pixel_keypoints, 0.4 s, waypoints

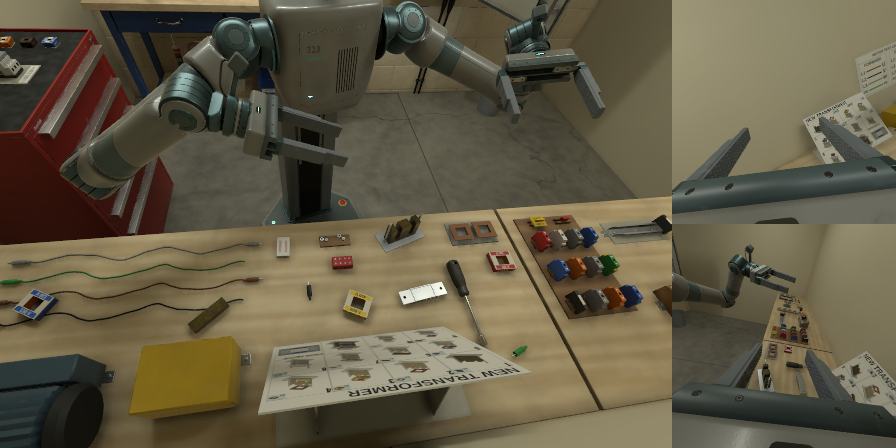R 2 -151 584, 92 16 36, 11 77 -62, 80. L 414 -211 585, -9 85 -52, -98 1 19, 128. Base. Camera 775, 6 -57 -82

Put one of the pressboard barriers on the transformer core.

R529372595564386614576433631 L701275501674336501761328501 B500500500
